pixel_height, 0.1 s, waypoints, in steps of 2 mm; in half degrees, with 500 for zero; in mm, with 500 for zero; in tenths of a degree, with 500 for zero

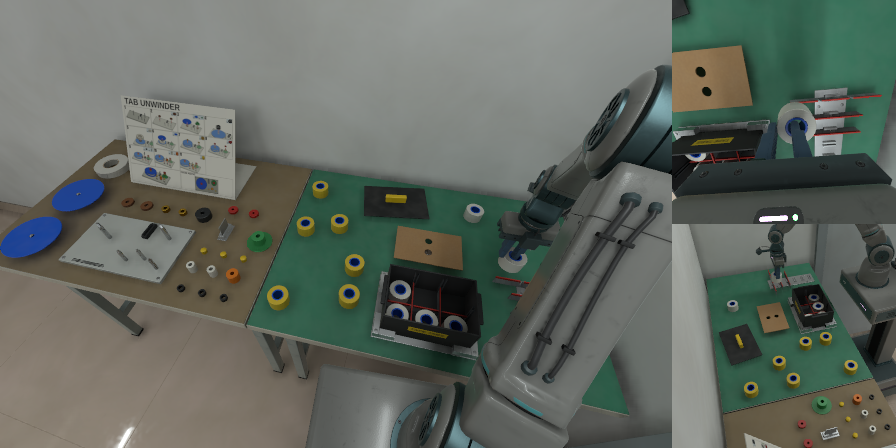R 430 621 434, 0 100 1, 97 0 -23, 19. Base. Camera 1570, 0 76 65, 100 0 0

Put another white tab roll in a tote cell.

R479265481500500500499 B500500500
